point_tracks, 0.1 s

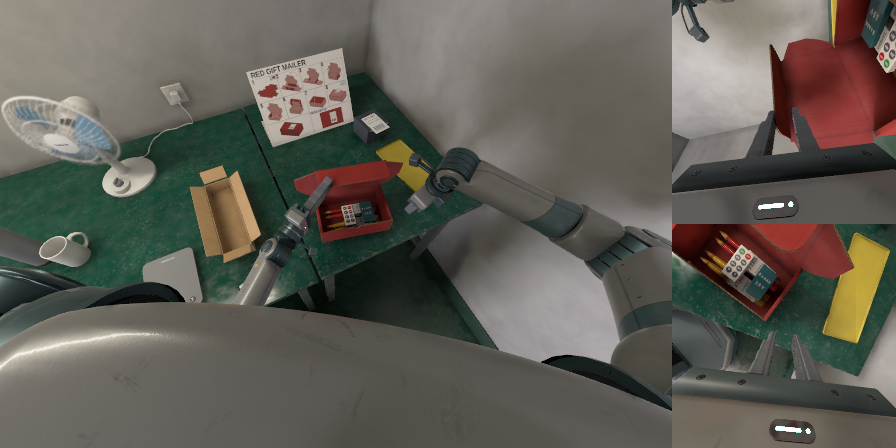R 248 -59 776, -5 23 97, 75 -63 19, 30. L -25 -122 748, 56 -79 24, -4 27 96, 30. Base. Camera 830, 0 -47 -88
0: (428.6, 191.0, 0.659)
1: (407.2, 209.4, 0.771)
2: (418.0, 199.7, 0.781)
10: (303.8, 213.9, 0.718)
11: (326.7, 186.8, 0.772)
12: (326.9, 179.8, 0.724)
base: (0.000, 0.000, 0.000)

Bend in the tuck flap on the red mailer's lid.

0: (428.2, 190.9, 0.660)
1: (406.9, 209.3, 0.772)
2: (417.8, 199.6, 0.781)
10: (302.4, 206.3, 0.699)
11: (326.4, 183.1, 0.766)
12: (325.9, 173.1, 0.722)
